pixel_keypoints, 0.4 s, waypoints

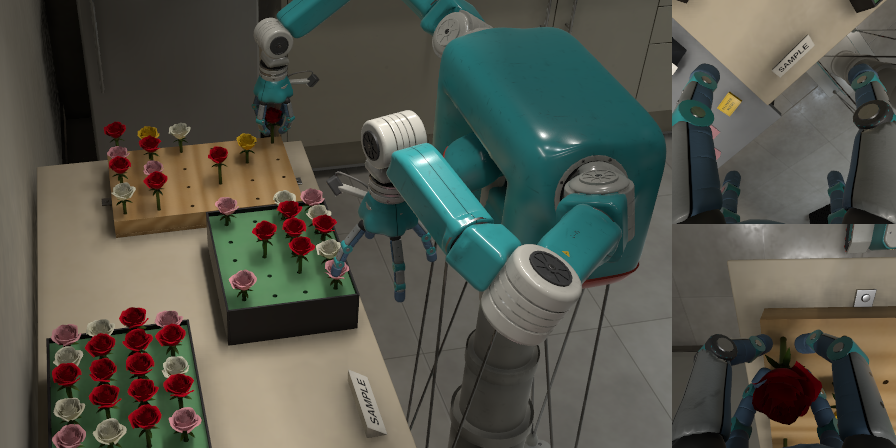R -139 -219 2273, -4 80 60, -54 49 -68, 34, tips 0 -22 123, 22 0 124, 0 25 123, -23 0 123. L 71 56 1499, -3 79 61, -26 -59 76, 126, tips 0 73 123, 73 0 123, 0 -73 123, -73 0 123. Base. Camera 1259, 3 -79 -61

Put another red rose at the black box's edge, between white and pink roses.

R437284502442348500432361504t500506500i491500499m500494500r508500500 L552457500
